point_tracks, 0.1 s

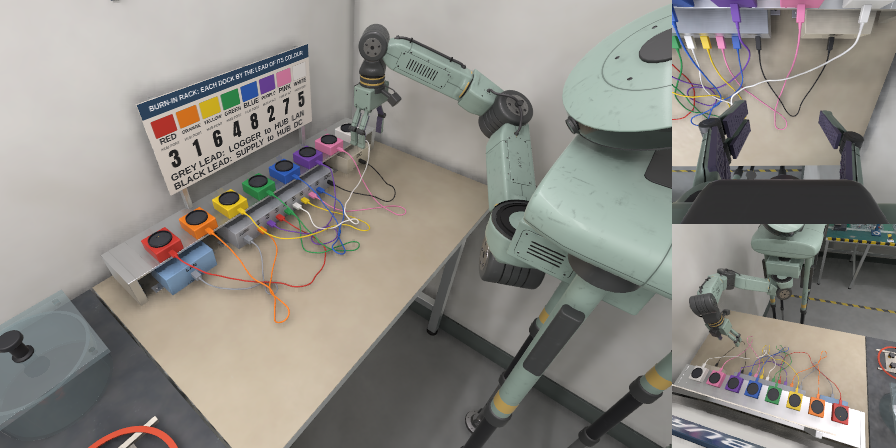R 93 -250 1060, 1 73 68, 65 -52 55, 89. Base. Camera 1582, -1 -74 -67
0: (370.4, 93.0, 0.978)
1: (356.1, 142.0, 1.030)
2: (379.3, 126.9, 1.090)
base: (0.000, 0.000, 0.000)

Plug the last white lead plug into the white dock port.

0: (367.7, 98.7, 0.943)
1: (349.3, 151.8, 0.985)
2: (380.5, 131.4, 1.063)
